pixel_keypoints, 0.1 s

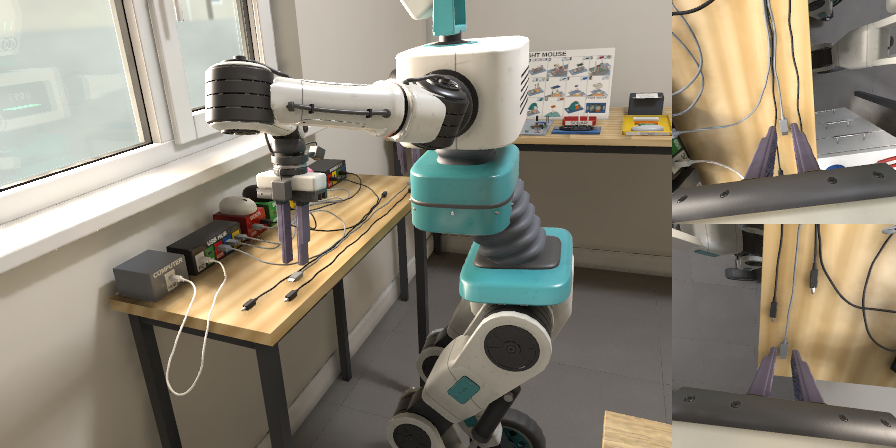R 216 -160 1566, 15 88 45, -87 -10 48, 25. L -79 65 1051, 3 97 25, 89 8 -45, 24. Base. Camera 471, -9 -93 -36

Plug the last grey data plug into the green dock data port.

R570368505580427505566426505 L456473507468564508451560505 B500500500
